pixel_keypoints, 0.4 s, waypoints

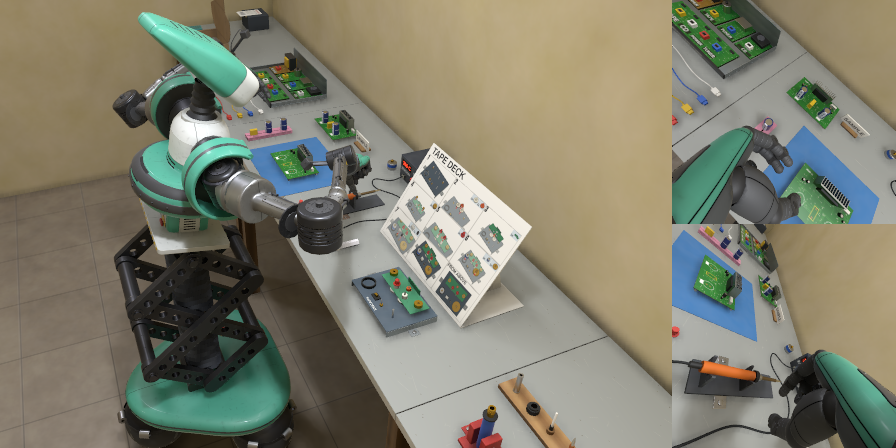R 54 -110 1763, 22 68 70, 12 -73 67, 12, tips 15 27 124, 15 66 125, 6 43 74, -10 40 66, -21 39 59. L -243 -431 2078, 58 81 -5, -20 8 -98, 32, tips 15 -24 124, 24 -70 125, 6 -70 125, -10 -40 66, -21 -39 60. Base. Camera 1096, 2 -80 -60

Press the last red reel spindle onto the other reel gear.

R474373545476429539474416543t500500500i500499500m500501500r500500500l500500500 L407265500425306502430309498t500501500i500500500m500501500r500500499l500500499
